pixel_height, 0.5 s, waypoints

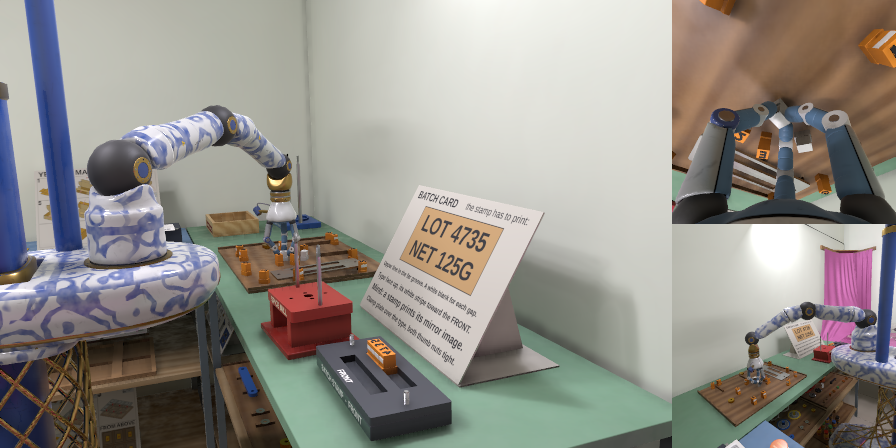R -168 385 1648, 0 100 0, 88 0 48, 14, tips 0 -18 146, 8 5 142, -14 11 146. Base. Camera 422, -1 18 98, 100 3 0

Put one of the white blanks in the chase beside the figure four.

R282238073500500501486t500508497i499499499m506487495 B500500500
